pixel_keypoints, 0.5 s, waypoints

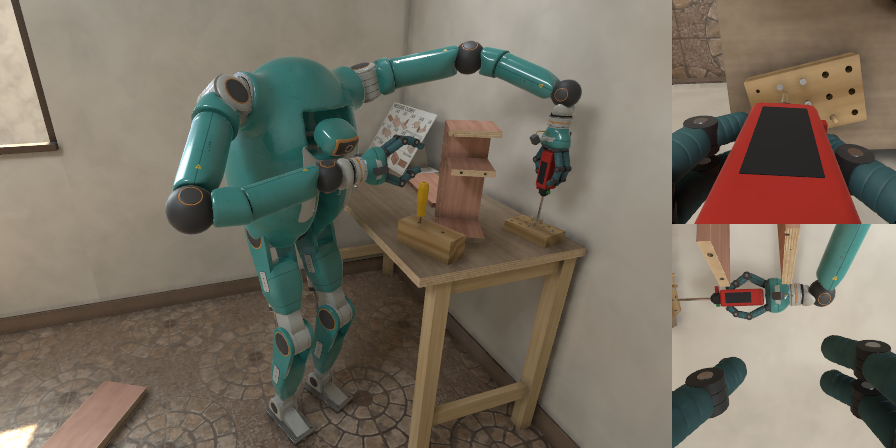R 192 -161 1005, 91 -24 35, -7 -90 -42, 44, tips 0 -31 146, 12 30 147, -12 29 147. L 610 -132 1194, -1 91 40, -23 -39 89, 35, tips 0 26 144, 12 -26 146, -12 -26 146. Base. Camera 1325, 1 -91 -41

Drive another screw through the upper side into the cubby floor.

R534414500576421502577379499t500500500i500500500m500500500 L718376499704434494713441505t500457475i500540480m500539481 B500500500
